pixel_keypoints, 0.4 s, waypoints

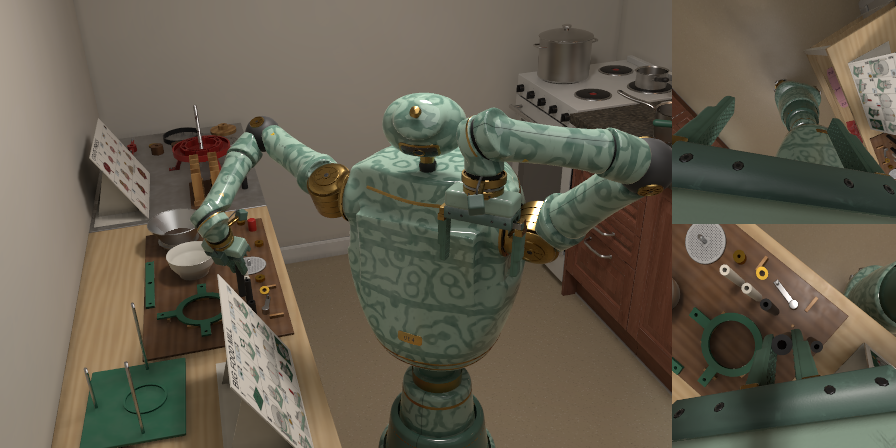R -255 117 1904, 24 61 76, 90 16 -41, 19. L 234 58 1188, 3 91 42, -86 -19 48, 110. Base. Camera 1168, -6 -88 -47

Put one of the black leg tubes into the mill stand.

R355524442357568442366566452 L645450500604539500679565500
